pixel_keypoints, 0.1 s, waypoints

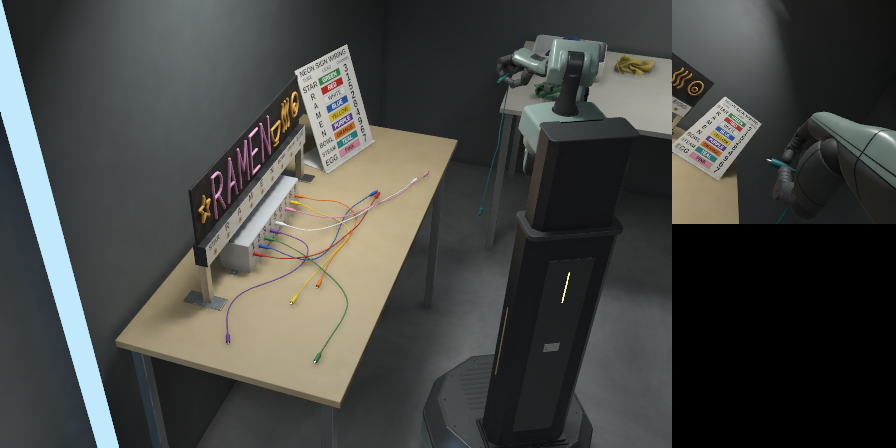R 555 -484 2495, -49 36 79, -58 -81 0, 0, tips 22 45 128, 25 69 131, 8 54 76, -13 52 68. Base. Camera 2305, 0 -81 -59

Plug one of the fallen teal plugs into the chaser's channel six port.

R692233489668267489665259489t500506497i501495497m500499500r500499500 B500500500
